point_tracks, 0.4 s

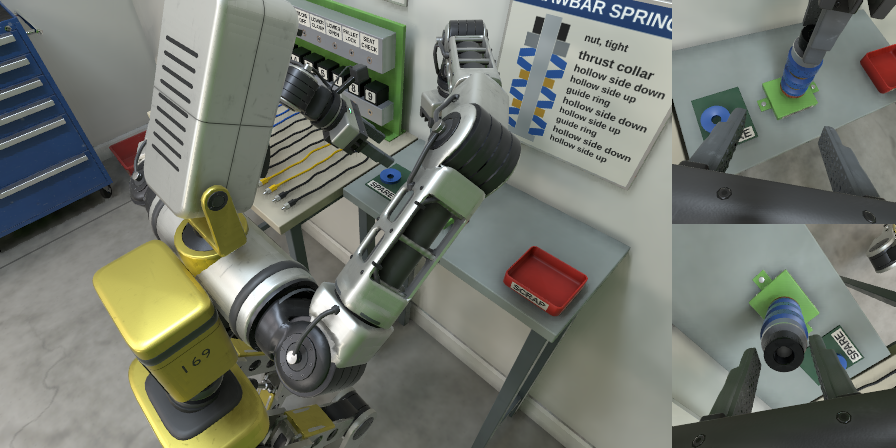R 218 -147 827, 7 69 72, -96 24 -13, 46. L 89 -146 826, 75 38 54, 13 71 -69, 68. Base. Camera 676, -7 -69 -72
0: (455.5, 91.0, 0.740)
1: (463.2, 143.7, 0.831)
2: (431.4, 151.0, 0.823)
10: (334.4, 115.2, 0.761)
11: (386.0, 161.2, 0.795)
12: (376.5, 134.3, 0.856)
base: (0.000, 0.000, 0.000)

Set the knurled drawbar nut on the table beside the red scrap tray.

0: (455.7, 90.8, 0.739)
1: (450.1, 141.0, 0.839)
2: (444.4, 153.8, 0.813)
10: (334.6, 115.2, 0.761)
11: (386.1, 161.2, 0.795)
12: (376.6, 134.4, 0.856)
